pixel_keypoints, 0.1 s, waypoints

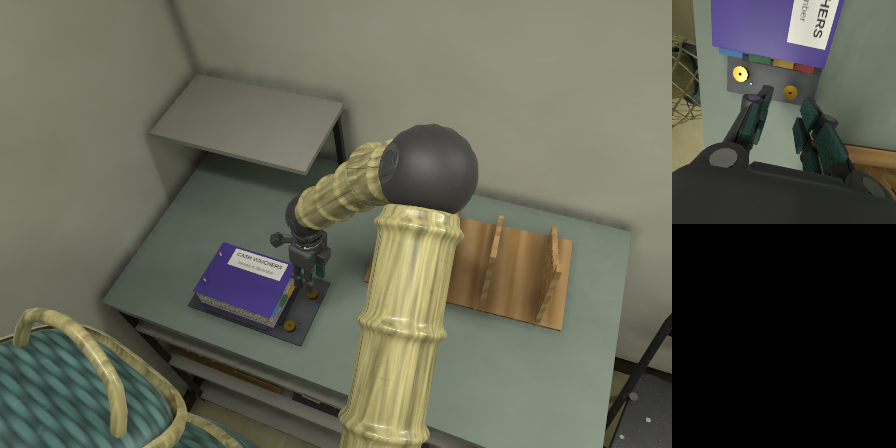R -62 123 1275, -2 61 79, 49 -69 54, 38. Base. Camera 1213, -11 -58 -80

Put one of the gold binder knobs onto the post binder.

R467538509468594511479565510 B500500500
